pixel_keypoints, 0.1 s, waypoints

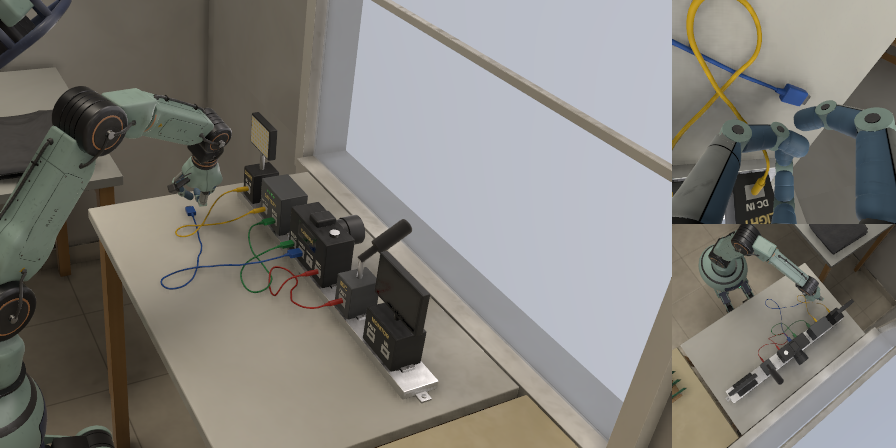R -334 -56 1974, -24 59 78, -30 -80 51, 19, tips 0 14 119, 16 9 133, -16 10 133. Base. Camera 1071, 10 -85 -53

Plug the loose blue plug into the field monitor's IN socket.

R367417500363475499359453501t500514483i500500500m500500500 B500500500
